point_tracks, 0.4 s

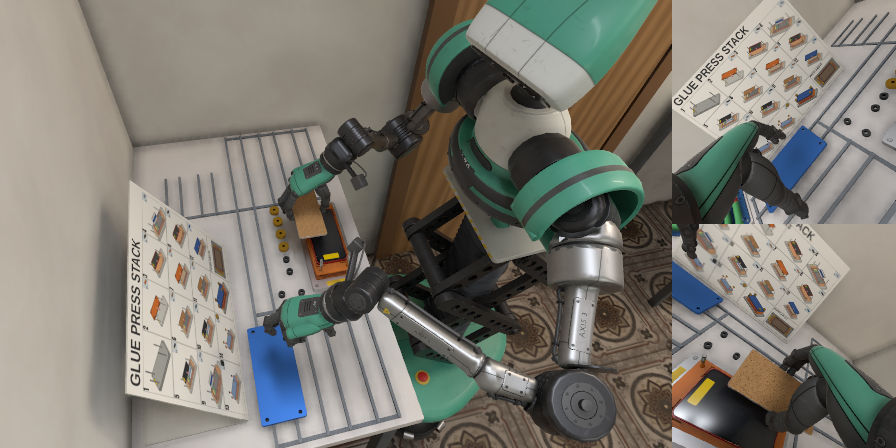R -69 -30 1089, -7 62 78, -97 15 -21, 59, tips 15 8 124, 23 82 125, 6 83 125, -10 43 56, -22 42 51. L -64 201 893, -5 61 79, 100 9 0, 96, tips 15 9 124, 24 -102 125, 7 -102 125, -10 -40 66, -21 -39 60. Base. Camera 948, 6 -62 -78
0: (306.4, 173.7, 0.995)
1: (321.8, 207.6, 1.097)
2: (288.5, 212.5, 1.081)
3: (0.015, 0.008, 0.124)
4: (0.023, 0.082, 0.125)
5: (0.006, 0.083, 0.125)
6: (-0.010, 0.043, 0.056)
7: (-0.022, 0.042, 0.051)
10: (301.0, 297.7, 0.799)
11: (331.5, 330.9, 0.893)
12: (271.0, 325.7, 0.893)
13: (0.015, 0.009, 0.124)
14: (0.024, -0.102, 0.125)
15: (0.007, -0.102, 0.125)
16: (-0.010, -0.040, 0.066)
17: (-0.021, -0.039, 0.060)
base: (0.000, 0.000, 0.000)

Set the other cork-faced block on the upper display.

0: (326.6, 189.7, 1.008)
1: (337.2, 222.1, 1.108)
2: (310.8, 226.3, 1.095)
3: (0.016, 0.024, 0.123)
4: (0.023, 0.074, 0.124)
5: (0.007, 0.075, 0.124)
6: (-0.011, 0.042, 0.056)
10: (301.1, 297.6, 0.799)
11: (331.5, 330.8, 0.893)
12: (271.0, 325.6, 0.893)
14: (0.024, -0.101, 0.126)
15: (0.007, -0.103, 0.125)
